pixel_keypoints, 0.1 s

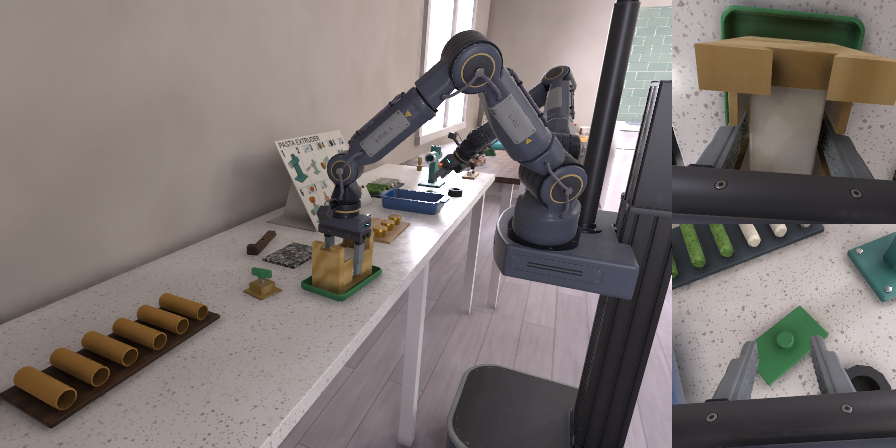R 412 -192 1709, -48 51 71, 74 -20 64, 46. L 17 93 974, -2 95 30, -82 -19 54, 64. Base. Camera 432, 1 -95 -31

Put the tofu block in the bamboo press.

R622399500 L508484499491552501523566498 B500500500
